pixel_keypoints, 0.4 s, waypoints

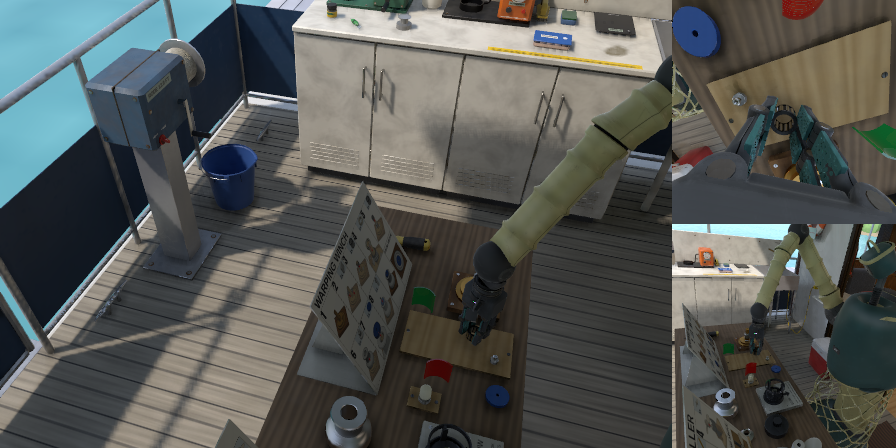R 328 249 1318, -1 74 67, -63 -53 57, 28. Camera 1960, 0 -74 -68

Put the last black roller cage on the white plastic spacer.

R654539500648596506641589494
